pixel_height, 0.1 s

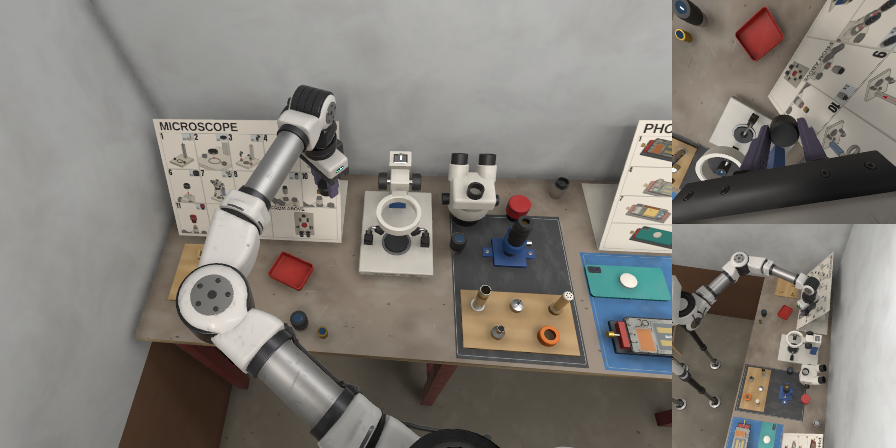R -83 735 550, 0 100 1, -65 -1 76, 37. Base. Camera 924, -7 85 52, 100 8 0

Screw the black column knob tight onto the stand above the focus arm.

R350171209500509500464 B500500500
